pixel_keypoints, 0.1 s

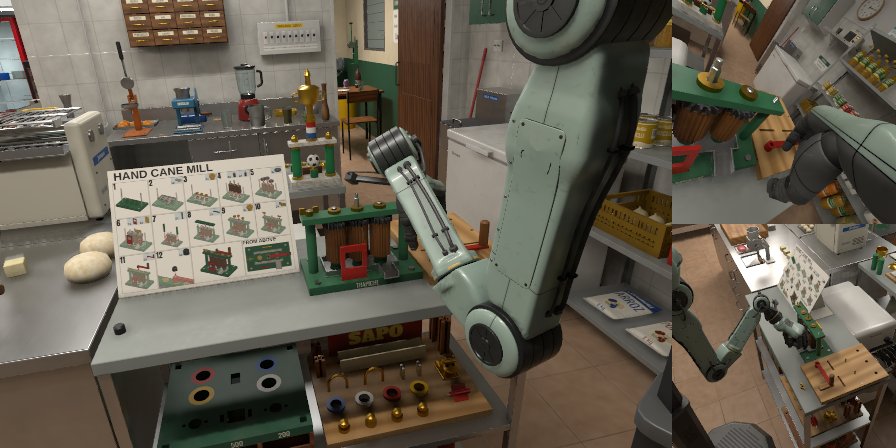R 181 21 970, 17 88 44, 51 -46 73, 33, tips 19 20 149, 20 92 150, 8 52 90, -13 49 79. Camera 515, -5 -92 -39

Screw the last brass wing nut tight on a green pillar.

R593445505591528507601513499t500500500m500500500r500500500
